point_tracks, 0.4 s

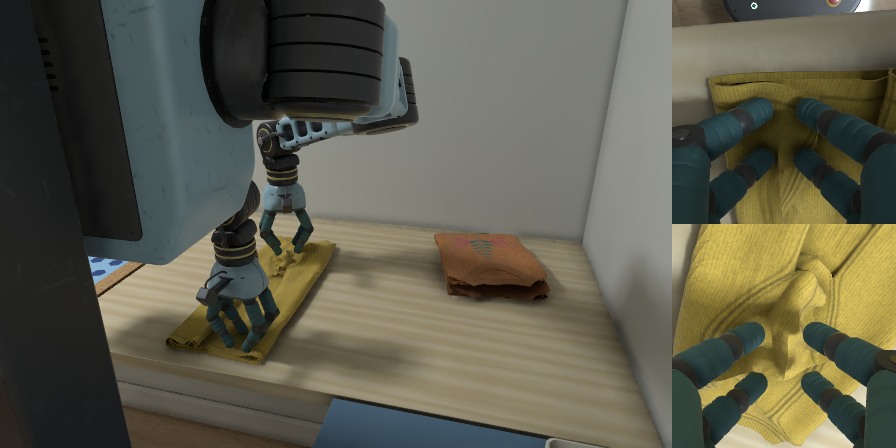R -100 41 1000, 2 92 39, -98 9 -16, 22, tips 19 -19 131, 19 19 131, -19 19 131, -19 -19 131. L -143 173 762, 2 92 38, -93 -12 34, 13, tips 19 15 131, 19 -14 132, -19 -14 131, -19 15 131. Base. Camera 465, -2 -93 -38
0: (282.4, 187.5, 0.953)
1: (296.4, 242.2, 1.003)
2: (275.7, 244.2, 0.996)
3: (0.019, -0.019, 0.131)
4: (0.019, 0.019, 0.131)
5: (-0.019, 0.019, 0.131)
6: (-0.019, -0.019, 0.131)
10: (236.3, 265.4, 0.716)
11: (234.4, 331.8, 0.767)
12: (252.8, 336.0, 0.756)
13: (0.019, 0.015, 0.131)
14: (0.019, -0.014, 0.132)
15: (-0.019, -0.014, 0.131)
16: (-0.019, 0.015, 0.131)
base: (0.000, 0.000, 0.000)

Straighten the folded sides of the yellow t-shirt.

0: (280.7, 178.4, 0.937)
1: (299.9, 231.7, 0.993)
2: (279.6, 236.7, 0.982)
4: (0.019, 0.020, 0.131)
5: (-0.019, 0.020, 0.131)
6: (-0.019, -0.020, 0.131)
10: (236.1, 265.7, 0.716)
11: (234.2, 332.0, 0.767)
12: (252.8, 336.3, 0.756)
13: (0.019, 0.014, 0.131)
14: (0.019, -0.014, 0.131)
15: (-0.019, -0.015, 0.131)
16: (-0.019, 0.014, 0.131)
